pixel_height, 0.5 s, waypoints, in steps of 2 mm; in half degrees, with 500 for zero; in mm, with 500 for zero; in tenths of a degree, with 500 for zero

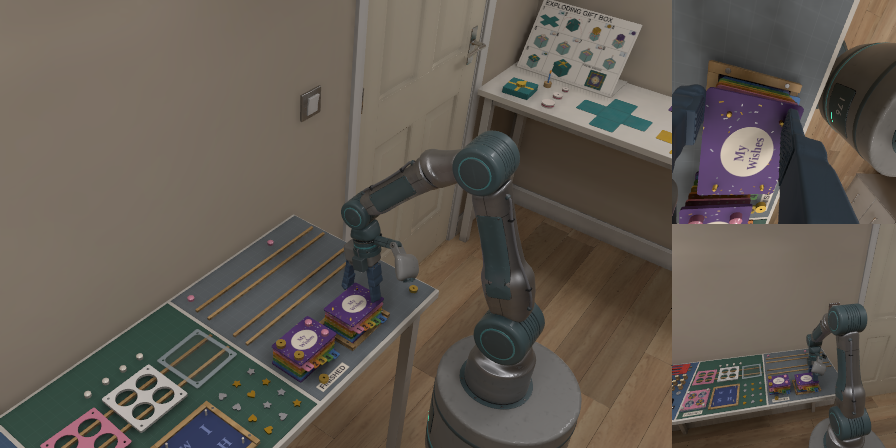R 146 1267 1357, 18 97 -14, 76 -23 -60, 74. Base. Camera 2148, 2 61 79, 100 -4 0

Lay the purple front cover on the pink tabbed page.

R373294440500500500498 B500500500
